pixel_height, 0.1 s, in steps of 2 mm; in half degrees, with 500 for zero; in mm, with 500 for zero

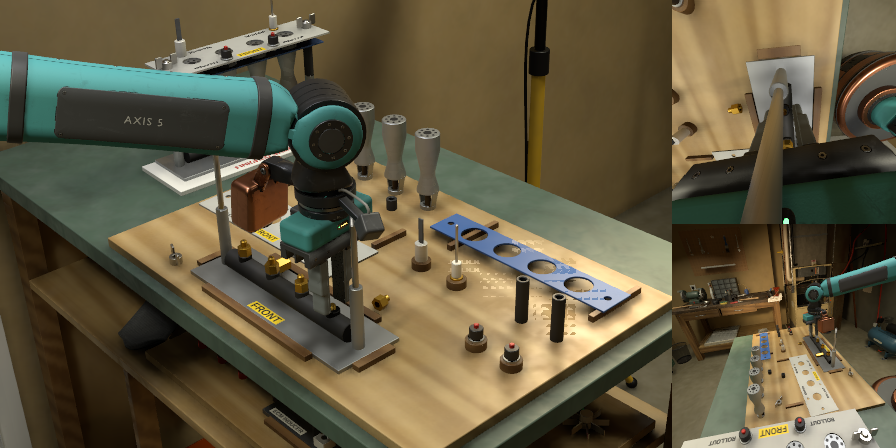R -38 688 1066, 0 100 0, -67 0 -74, 24. Camera 1608, -2 48 87, 100 5 0

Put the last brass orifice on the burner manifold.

R332296460500437500500
